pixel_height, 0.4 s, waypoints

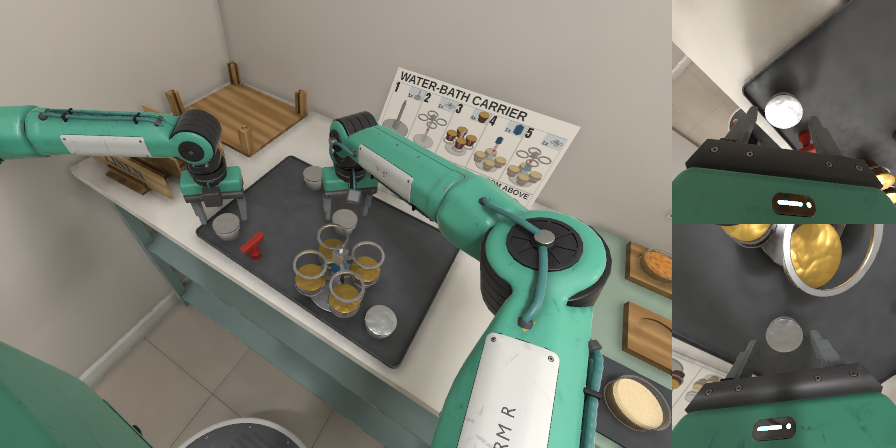R 54 553 489, 0 100 0, -98 1 -18, 76. L -218 555 464, 0 100 0, 98 0 19, 76. Base. Camera 628, 4 77 63, 100 -6 0

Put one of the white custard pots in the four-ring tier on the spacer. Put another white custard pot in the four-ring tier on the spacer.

R344218048500500500500 L226223046 B500500500
